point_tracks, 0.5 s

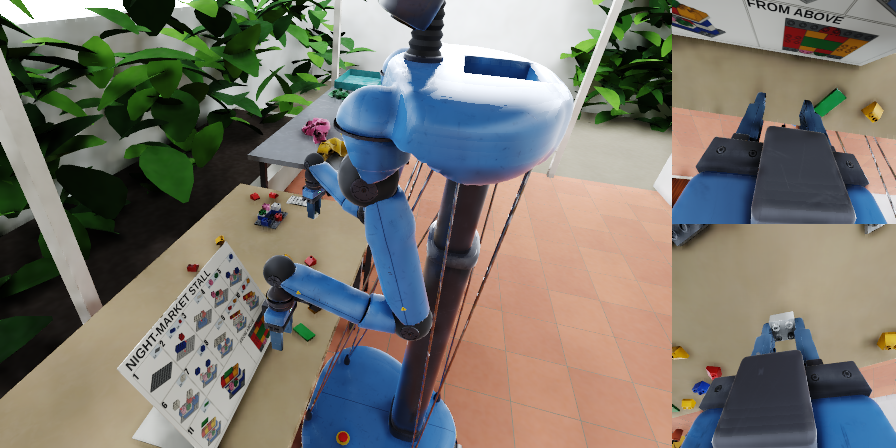R -90 -44 1574, -4 83 55, 52 -45 72, 30. L -141 296 1013, -5 84 55, 28 -51 81, 50. Base. Camera 898, 5 -83 -55
0: (313.1, 186.0, 1.508)
1: (309.4, 214.8, 1.556)
2: (316.4, 209.5, 1.592)
10: (279.9, 302.6, 0.948)
11: (286.3, 325.9, 1.042)
12: (275.8, 345.9, 0.985)
base: (0.000, 0.000, 0.000)

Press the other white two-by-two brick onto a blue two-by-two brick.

0: (281.3, 182.2, 1.492)
1: (281.0, 210.0, 1.550)
2: (283.4, 207.7, 1.565)
10: (279.8, 302.6, 0.948)
11: (286.3, 325.9, 1.042)
12: (275.8, 345.9, 0.985)
